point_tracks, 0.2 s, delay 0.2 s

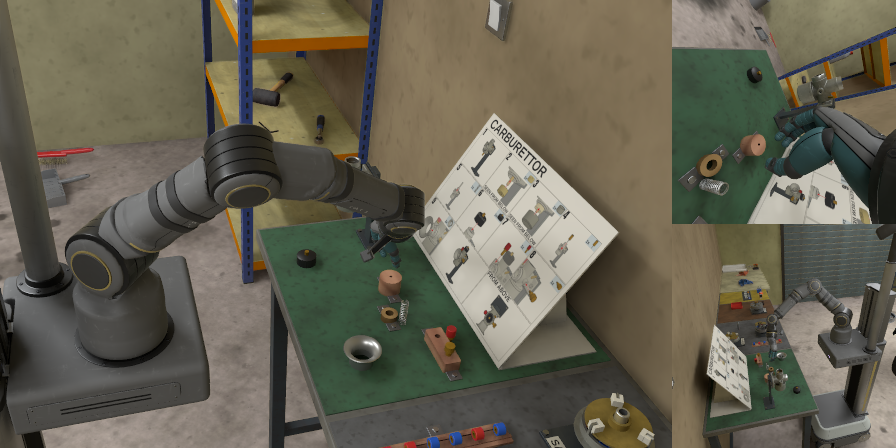R 100 59 1305, 25 72 65, -38 -55 75, 26, tips 13 20 104, 20 58 105, 5 59 105. Base. Camera 903, 6 -82 -56
0: (376.1, 207.5, 1.227)
1: (395.4, 262.7, 1.288)
2: (384.6, 248.2, 1.323)
3: (0.013, 0.020, 0.104)
4: (0.020, 0.058, 0.105)
5: (0.005, 0.059, 0.105)
base: (0.000, 0.000, 0.000)

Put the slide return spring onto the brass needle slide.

0: (388.1, 243.7, 1.221)
1: (407.4, 299.0, 1.278)
2: (398.2, 283.3, 1.314)
